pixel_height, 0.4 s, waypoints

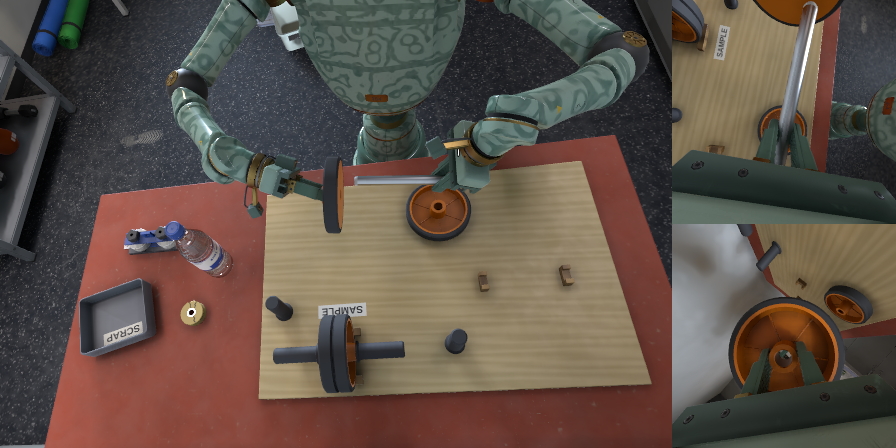R -135 702 377, 91 26 -31, -3 80 60, 34. L 75 719 399, -44 89 7, 5 -6 100, 17. Base. Camera 937, -15 90 41, 99 17 0

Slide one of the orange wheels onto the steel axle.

R340182236501499500490 L438180218500500500483 B500500500
